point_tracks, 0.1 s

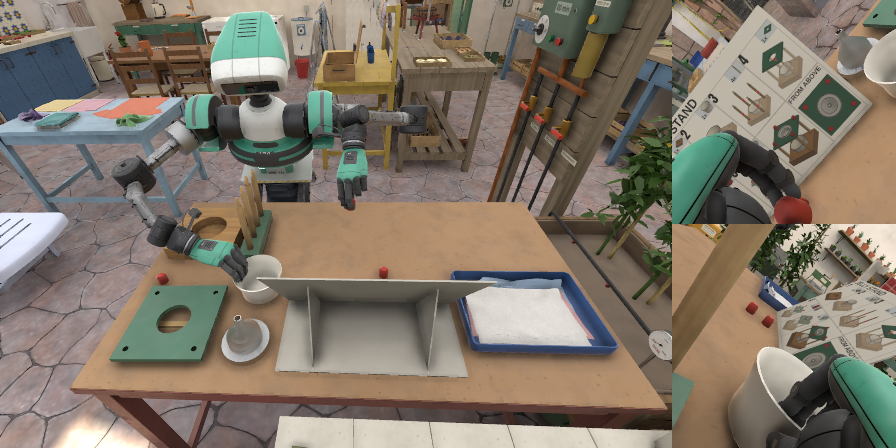R -259 130 864, 42 75 52, 89 -22 -40, 0, tips 16 41 123, 21 54 125, 6 52 125, -12 56 121, -27 65 109. L 38 -59 851, 15 84 53, 23 -55 81, 17, tips 16 -29 124, 24 -60 125, 6 -61 125, -10 -43 56, -22 -42 51. Base. Camera 696, -3 -77 -63
0: (213.2, 239.2, 0.802)
1: (237.5, 271.3, 0.868)
2: (243.1, 270.2, 0.860)
3: (0.016, 0.041, 0.123)
4: (0.021, 0.054, 0.125)
5: (0.006, 0.052, 0.125)
6: (-0.012, 0.056, 0.121)
7: (-0.027, 0.065, 0.109)
10: (343.2, 158.9, 0.788)
11: (350.5, 197.7, 0.866)
12: (347.9, 204.4, 0.837)
13: (0.016, -0.029, 0.124)
14: (0.024, -0.060, 0.125)
15: (0.006, -0.061, 0.125)
16: (-0.010, -0.043, 0.056)
17: (-0.022, -0.042, 0.051)
base: (0.000, 0.000, 0.000)

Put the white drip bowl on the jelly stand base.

0: (212.7, 238.2, 0.800)
1: (237.2, 270.5, 0.866)
2: (242.8, 269.4, 0.858)
3: (0.020, 0.076, 0.103)
4: (0.019, 0.032, 0.114)
5: (0.005, 0.041, 0.119)
6: (-0.012, 0.053, 0.120)
7: (-0.027, 0.064, 0.108)
10: (343.2, 158.8, 0.788)
11: (350.0, 198.9, 0.860)
12: (348.4, 203.0, 0.843)
13: (0.017, -0.049, 0.118)
14: (0.022, -0.051, 0.121)
15: (0.006, -0.051, 0.121)
16: (-0.010, -0.043, 0.055)
